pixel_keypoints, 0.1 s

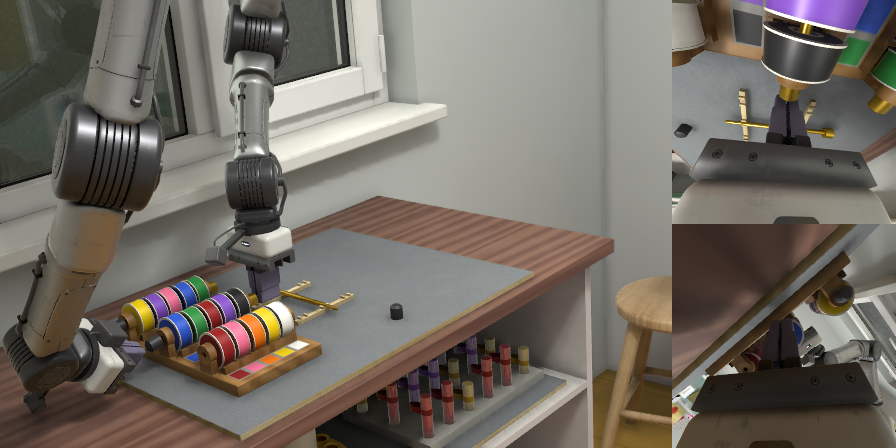R -286 183 1397, 45 14 88, -66 -61 43, 1. L -108 104 1554, 10 94 31, -71 -16 69, 2. Camera 628, -10 -95 -31

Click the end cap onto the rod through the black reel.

R238691502302704501291686502 L418490498422598499433603497
